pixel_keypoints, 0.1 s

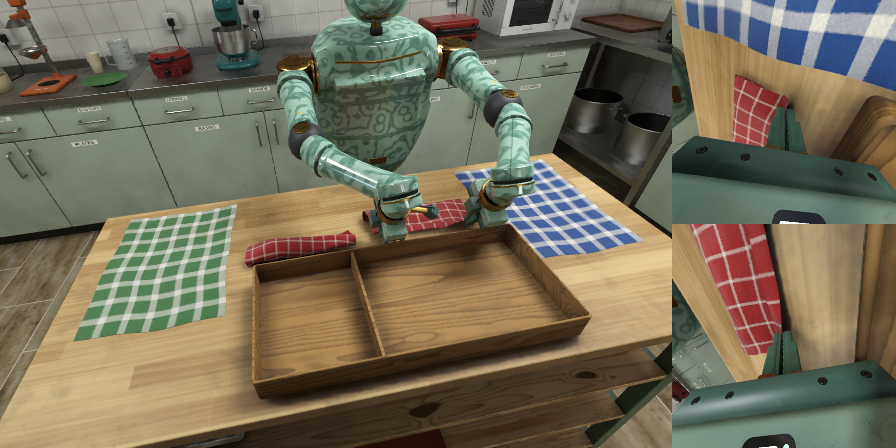R 118 18 881, -3 37 93, 18 92 -35, 2. L 341 -12 900, -6 37 93, 17 92 -35, 2. Base. Camera 606, -6 -77 -63

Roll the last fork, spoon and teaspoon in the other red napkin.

R554484502545507501547515504 L654465502632498504631490500 B500500500
